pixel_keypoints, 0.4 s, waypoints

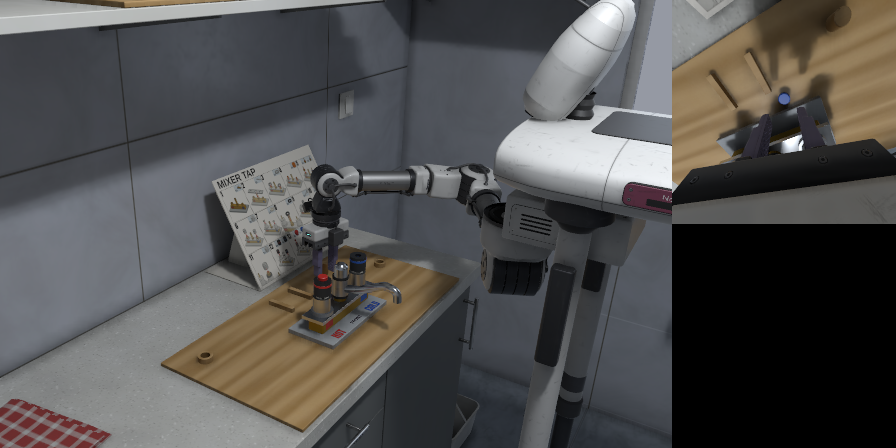R -27 108 1571, -2 92 38, 71 -25 66, 36. Base. Camera 801, 3 -92 -39

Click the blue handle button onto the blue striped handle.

R488531517479602517494591517
